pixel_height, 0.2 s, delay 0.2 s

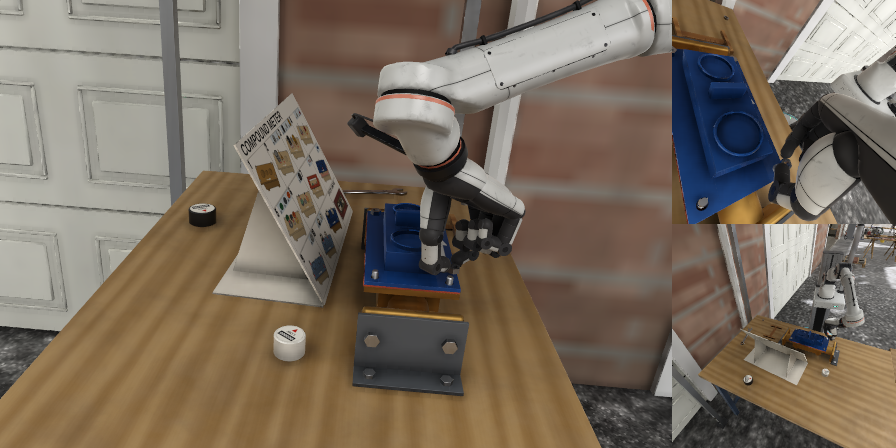R 189 387 741, 0 100 0, 80 0 60, 2, tips 24 49 155, 26 81 157, 9 62 94, -14 59 83, -30 58 76. Base. Camera 516, 2 40 92, 100 -6 0

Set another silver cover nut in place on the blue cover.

R448273121500500500498t500503499i501496499m500500500r500500500l500501499 B500500500
